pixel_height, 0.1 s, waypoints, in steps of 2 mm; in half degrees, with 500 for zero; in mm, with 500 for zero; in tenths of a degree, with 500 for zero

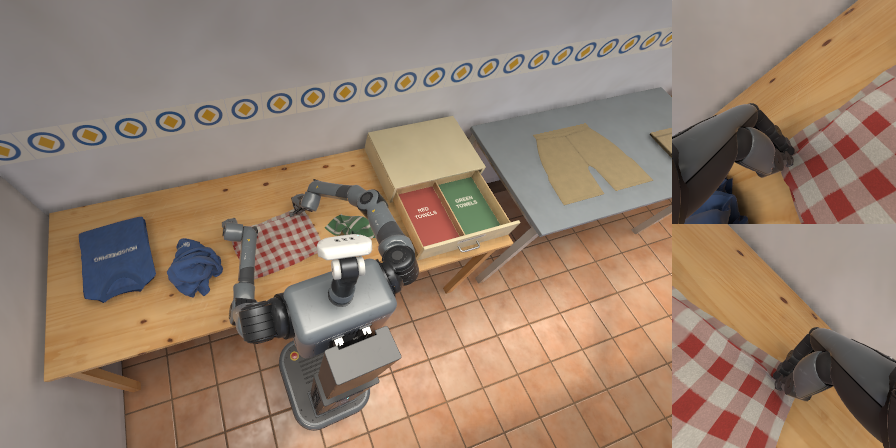R -57 1537 929, 3 100 -7, -45 7 89, 0, tips 16 40 123, 24 49 124, 6 51 125, -13 48 121. L -333 1536 793, 2 100 -5, 44 -5 -90, 0, tips 15 -39 124, 24 -50 125, 6 -50 126, -13 -47 121. Base. Camera 2379, 7 87 49, 100 -8 0

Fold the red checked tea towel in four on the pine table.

R297210414500500500500t506535481i498478489m500488494r500500500 L235233415499500499500t506465481i498520489m500514492r499499500 B500500499
